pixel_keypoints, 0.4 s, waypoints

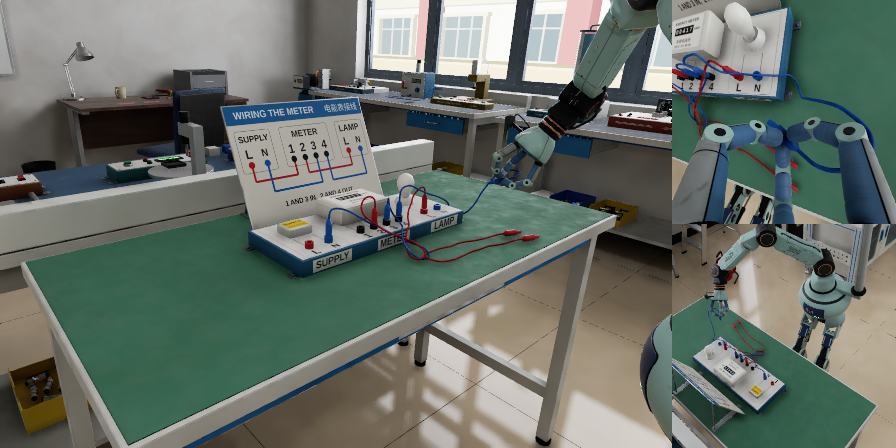R 396 -105 1180, -59 69 41, 80 43 43, 9, tips 0 -10 130, 12 5 132, -12 6 133. Base. Camera 423, 2 -94 -35

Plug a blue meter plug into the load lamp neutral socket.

R694363494653417492656420494t500501499i492498495m509496494 B500500500
